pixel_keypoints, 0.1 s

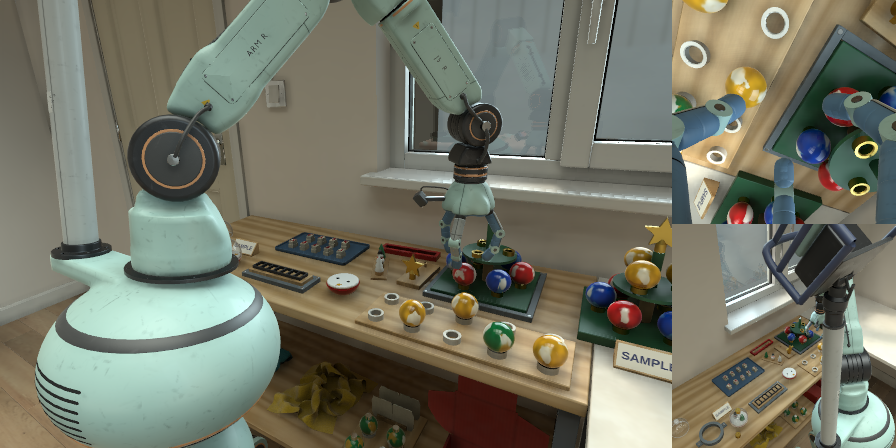R 255 59 783, 4 94 33, 58 -29 76, 68, tips 0 -42 146, 37 21 146, -36 21 146. Base. Camera 450, -4 -95 -32

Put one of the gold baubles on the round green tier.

R631481474620582477634558473t500500500i500500500m500500500 B500500500
